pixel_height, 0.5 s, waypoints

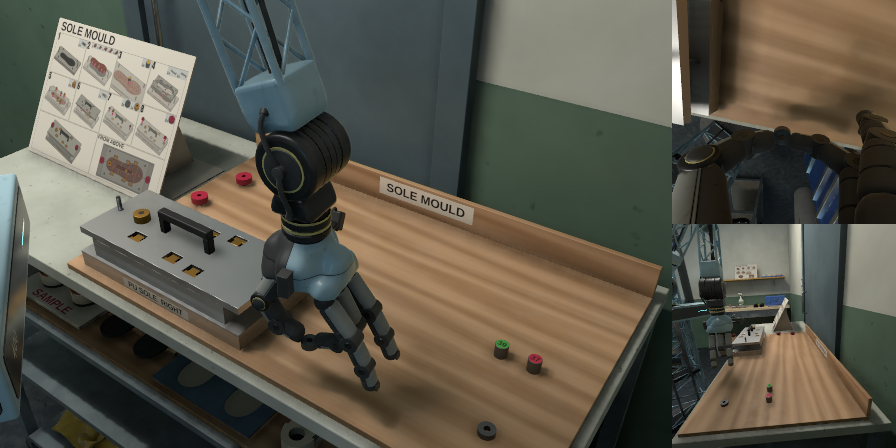R -35 642 695, 1 100 0, 90 -1 -43, 15, tips 0 -23 158, 30 101 174, 0 16 160, -30 99 175. Base. Camera 729, 0 55 84, 100 0 0

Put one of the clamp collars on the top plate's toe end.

R273268128500501501485t500506497i500496502m500492496r500496501 B500500500
